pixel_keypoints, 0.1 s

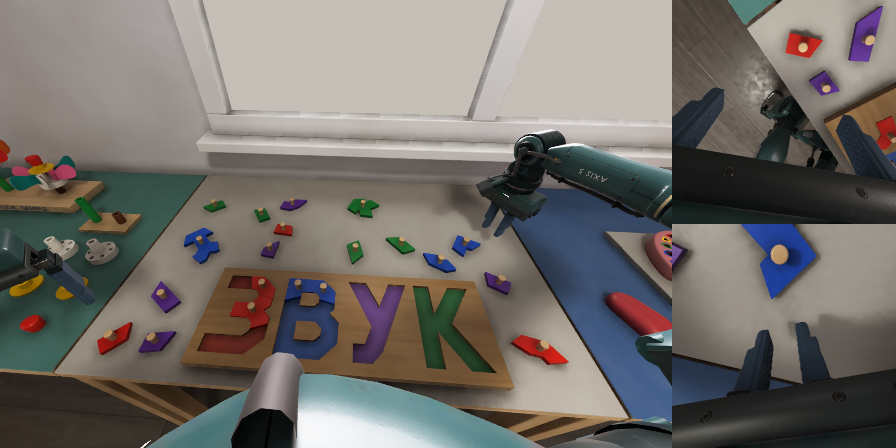R 387 8 632, 1 73 69, -46 -61 65, 24. L -398 126 332, 0 73 68, 77 -43 47, 110. Base. Camera 489, 0 -73 -69

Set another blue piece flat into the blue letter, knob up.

R676443499661512499646495499 L116556500 B500500500
